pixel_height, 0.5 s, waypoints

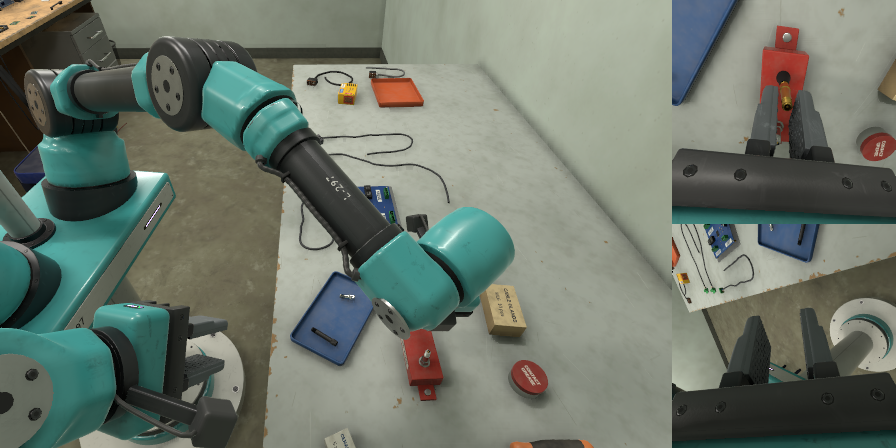R -131 354 184, 40 70 59, -5 66 -75, 30. L 140 478 307, 0 97 25, 100 0 0, 14. Camera 565, 1 70 72, 100 -2 0

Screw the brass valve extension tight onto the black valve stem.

L422309087500511500486
